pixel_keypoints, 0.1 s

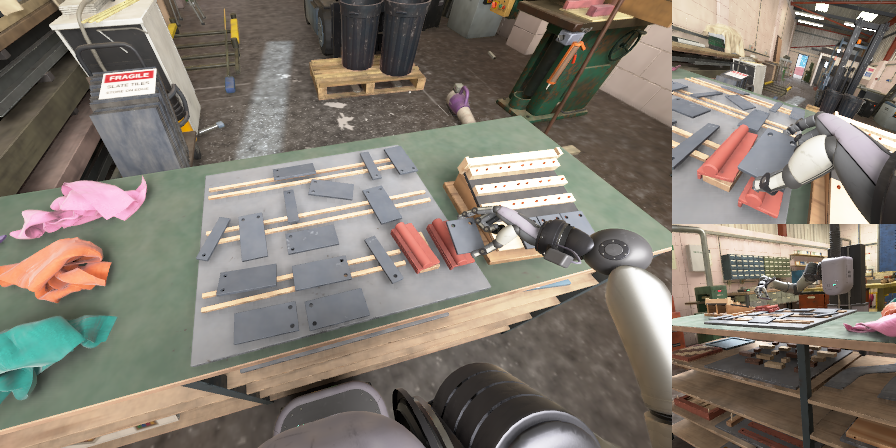R 271 20 521, -64 39 67, -15 -91 39, 47, tips 12 -1 105, 12 79 105, 5 38 53, -8 36 46. Base. Head -14 53. Camera 1346, 0 -61 -80

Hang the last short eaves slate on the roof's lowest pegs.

R699475500636532506627496494t500512501i501488501m500500500r500500500 B498445502
